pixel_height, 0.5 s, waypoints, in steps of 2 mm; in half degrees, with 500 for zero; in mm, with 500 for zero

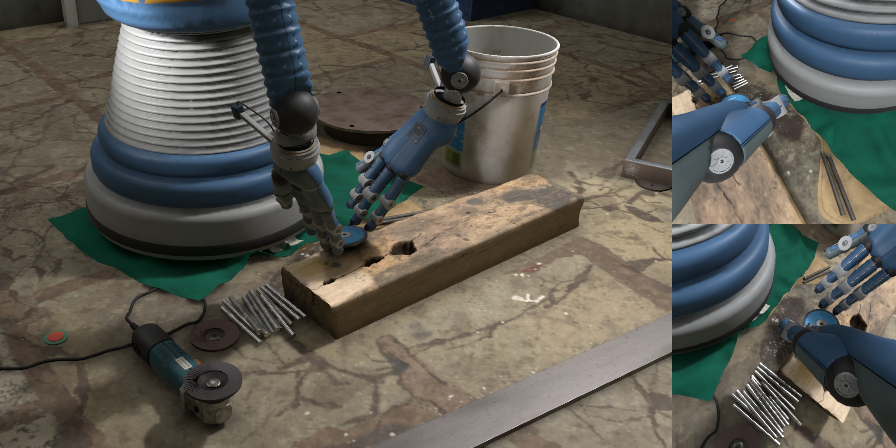R -124 797 1327, -43 87 -23, 55 46 70, 45, tips 93 165 118, 47 229 154, 7 243 165, -31 231 155. L 194 803 1635, 22 86 45, 82 -42 40, 46, tips 93 -165 118, 47 -229 154, 8 -246 160, -31 -232 155. Camera 976, 1 49 87, 100 -1 0

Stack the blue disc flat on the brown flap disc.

R232258089501500499506t500500500i500500500m501513477r500500500 L386191086498500501501t500500500i500500500m499498498r499494491
